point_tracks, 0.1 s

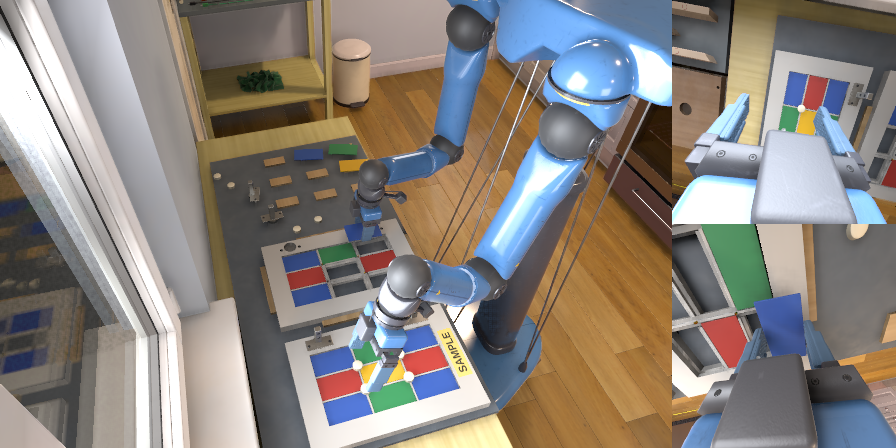R 78 12 1480, -8 61 79, -26 -77 58, 54. L 57 270 1007, -31 81 50, -28 -58 76, 94. Base. Camera 1152, -1 -69 -72
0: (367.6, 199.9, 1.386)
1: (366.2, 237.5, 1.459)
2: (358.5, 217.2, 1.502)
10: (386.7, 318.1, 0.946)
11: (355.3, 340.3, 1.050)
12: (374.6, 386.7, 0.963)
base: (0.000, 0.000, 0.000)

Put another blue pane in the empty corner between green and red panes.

0: (375.6, 209.0, 1.377)
1: (374.1, 244.7, 1.453)
2: (367.1, 226.7, 1.490)
10: (386.6, 318.2, 0.946)
11: (355.2, 340.3, 1.050)
12: (374.5, 386.7, 0.964)
